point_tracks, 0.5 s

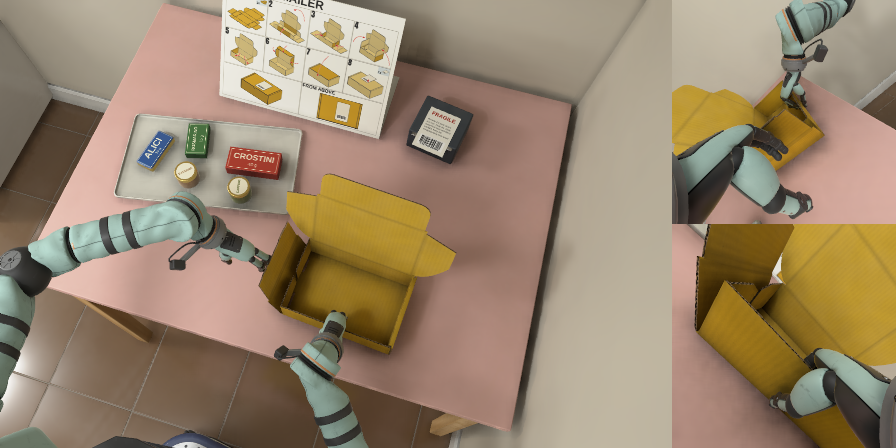R -5 228 1293, 3 33 94, 41 -86 29, 0, tips 12 33 104, 18 41 105, 3 43 104. L -187 82 1248, 0 39 92, -99 -16 6, 56, tips 13 -5 104, 18 -74 106, 4 -73 105. Base. Camera 2080, 0 -38 -93
0: (331.0, 319.8, 1.179)
1: (330.9, 334.2, 1.290)
2: (334.7, 325.6, 1.296)
3: (0.012, 0.033, 0.104)
4: (0.018, 0.041, 0.105)
5: (0.003, 0.043, 0.104)
10: (235.4, 241.7, 1.137)
11: (226.1, 259.8, 1.250)
12: (262.0, 265.7, 1.245)
13: (0.013, -0.005, 0.104)
14: (0.018, -0.074, 0.106)
15: (0.004, -0.073, 0.105)
base: (0.000, 0.000, 0.000)

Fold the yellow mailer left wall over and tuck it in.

0: (331.6, 320.7, 1.187)
1: (331.2, 335.2, 1.297)
2: (335.1, 326.7, 1.303)
3: (0.018, 0.069, 0.083)
4: (0.015, 0.018, 0.092)
5: (0.004, 0.032, 0.098)
10: (266.2, 249.0, 1.117)
11: (253.9, 266.3, 1.230)
12: (290.6, 273.1, 1.225)
15: (0.004, -0.074, 0.105)
